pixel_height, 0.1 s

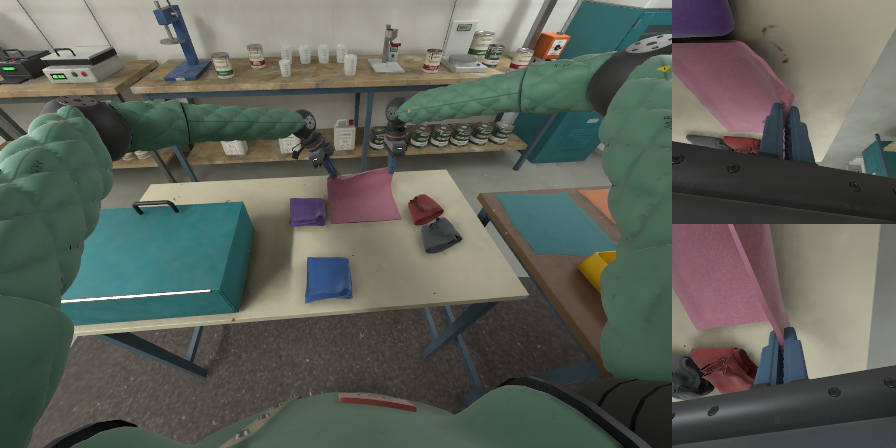R 210 535 752, 2 99 -16, -11 16 98, 3. L -7 537 733, 48 87 -7, 19 -3 98, 4. Base. Head -5 48. Camera 626, 0 75 66, 100 0 0

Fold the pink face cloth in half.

R391171095505502500497 L334173094506500501496 B500500500
